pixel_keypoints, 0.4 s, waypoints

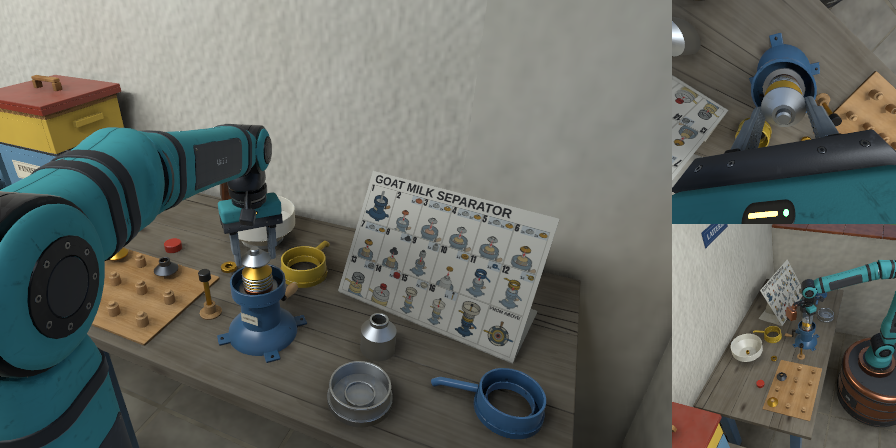R -161 62 960, 1 87 50, -93 18 -31, 57. Camera 724, 0 -87 -50

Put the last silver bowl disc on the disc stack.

R415483514436555512403566515
